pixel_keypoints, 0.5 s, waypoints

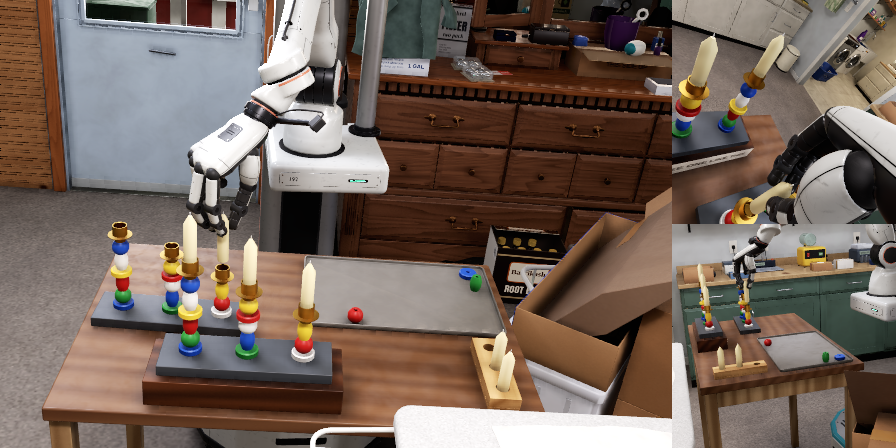R -203 -3 1424, -11 90 43, -74 21 -64, 11, tips 21 50 176, 34 81 178, 8 83 178, -14 61 79, -31 60 72. Camera 874, 8 -89 -45

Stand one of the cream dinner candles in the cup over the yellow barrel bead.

R393418505395506502386510507t500510497i499496498m500494497r499500501l501500501
